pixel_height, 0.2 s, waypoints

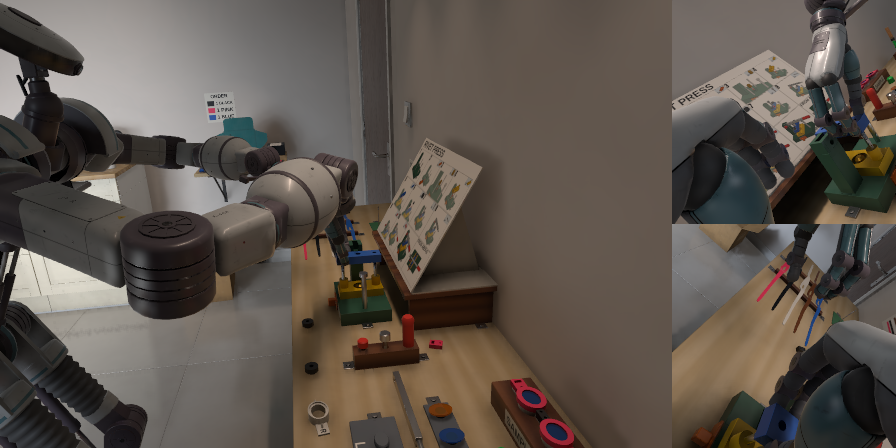R -11 440 1096, 18 98 2, -10 0 100, 28, tips 22 34 153, 34 82 155, 10 83 154. L -86 404 1308, 39 87 -30, -69 49 53, 54, tips 22 -21 153, 34 -95 155, 9 -95 154. Base. Camera 580, -2 31 95, 100 6 0

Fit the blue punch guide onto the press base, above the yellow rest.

R343256131501501497485t503531490i498484495m499484494 L314214177500500500499t500500500i500500500 B500500500
